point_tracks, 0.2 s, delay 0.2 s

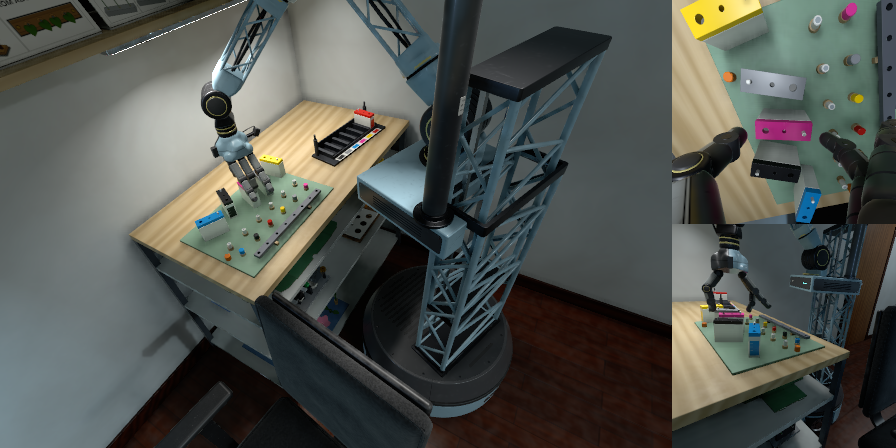R -306 -148 1158, 9 71 70, 64 50 -58, 98, tips 0 -62 176, 30 123 159, 0 59 178, -30 123 159. Base. Camera 1606, -9 -71 -70
0: (232.4, 147.6, 1.074)
1: (234.8, 171.2, 1.193)
2: (252.0, 186.2, 1.124)
3: (0.000, -0.062, 0.176)
4: (0.030, 0.123, 0.159)
5: (0.000, 0.059, 0.178)
6: (-0.030, 0.123, 0.159)
base: (0.000, 0.000, 0.000)

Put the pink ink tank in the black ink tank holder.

0: (233.0, 149.0, 1.077)
1: (235.4, 172.4, 1.196)
2: (252.4, 187.5, 1.127)
4: (0.030, 0.126, 0.155)
5: (0.000, 0.060, 0.178)
6: (-0.030, 0.126, 0.155)
